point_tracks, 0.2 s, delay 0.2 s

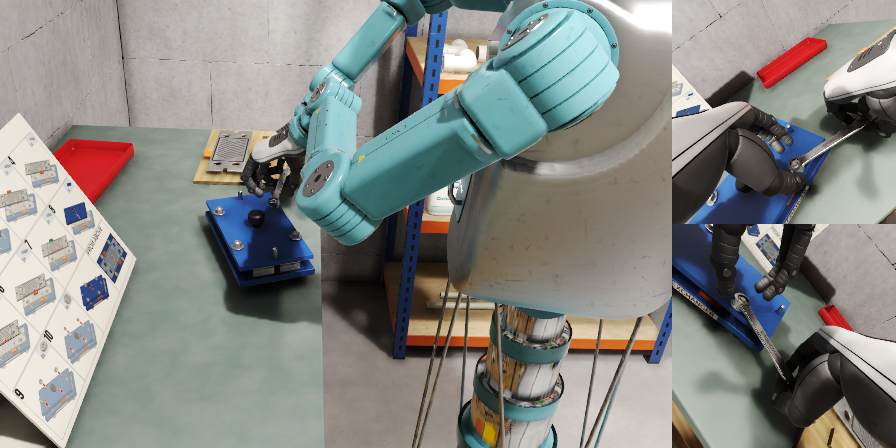R -112 -75 1347, -5 87 49, -95 11 -30, 0, tips 18 39 106, 19 51 107, 7 44 68. L -111 -64 1224, -3 75 66, 100 8 -5, 38, tips 15 -20 125, 24 -73 125, 6 -74 125. Base. Camera 635, 5 -87 -49
0: (279.9, 129.3, 1.288)
1: (284.1, 185.0, 1.350)
2: (274.4, 185.9, 1.344)
3: (0.018, 0.039, 0.106)
4: (0.019, 0.051, 0.107)
5: (0.007, 0.044, 0.068)
10: (271.9, 132.6, 1.145)
11: (289.7, 189.2, 1.223)
12: (258.2, 186.7, 1.226)
13: (0.015, -0.020, 0.125)
14: (0.024, -0.073, 0.125)
15: (0.006, -0.074, 0.125)
base: (0.000, 0.000, 0.000)

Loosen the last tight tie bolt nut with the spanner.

0: (283.8, 128.5, 1.287)
1: (287.8, 184.4, 1.348)
2: (277.9, 185.0, 1.343)
3: (0.018, 0.042, 0.105)
4: (0.019, 0.050, 0.107)
5: (0.006, 0.044, 0.068)
10: (272.0, 139.0, 1.151)
11: (286.3, 195.3, 1.228)
12: (259.7, 191.9, 1.231)
13: (0.015, -0.025, 0.125)
14: (0.024, -0.068, 0.125)
15: (0.006, -0.068, 0.125)
